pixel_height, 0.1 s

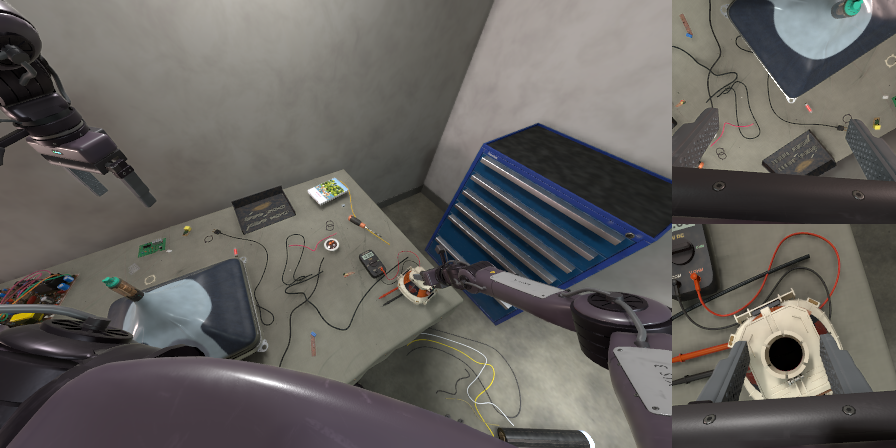R 343 797 409, -15 87 47, 95 0 31, 60. L -417 299 324, 0 100 0, -97 0 26, 110. Base. Head 15 50. Camera 914, 0 77 64, 100 0 0

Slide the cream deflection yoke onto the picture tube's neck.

R423273118500500500471 L121193616 B500500500
